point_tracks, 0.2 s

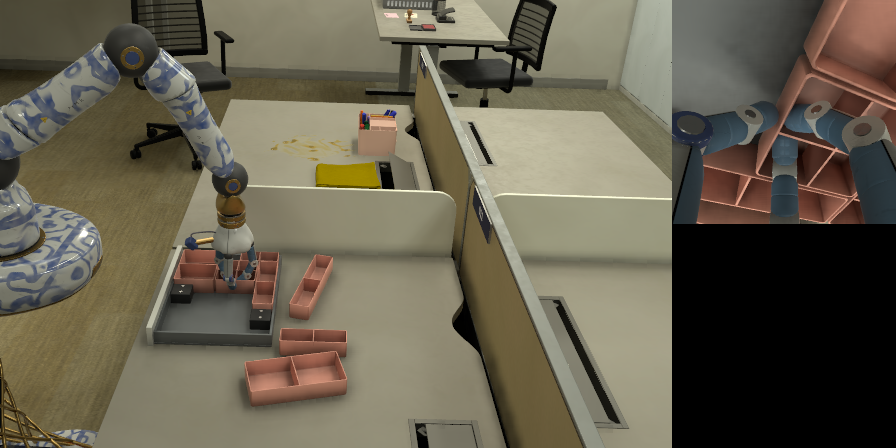R -226 126 1669, -3 87 49, 12 -48 87, 7, tips 0 -13 145, 7 4 145, -11 7 145. Base. Camera 1664, 4 -89 -45
0: (231.3, 233.1, 1.610)
1: (231.6, 283.1, 1.657)
2: (234.5, 276.5, 1.680)
3: (0.000, -0.013, 0.145)
4: (0.007, 0.004, 0.145)
5: (-0.011, 0.007, 0.145)
base: (0.000, 0.000, 0.000)

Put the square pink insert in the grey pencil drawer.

0: (231.3, 233.1, 1.610)
1: (231.5, 283.5, 1.656)
2: (234.6, 276.1, 1.682)
3: (0.000, -0.015, 0.145)
4: (0.010, 0.006, 0.145)
5: (-0.013, 0.008, 0.145)
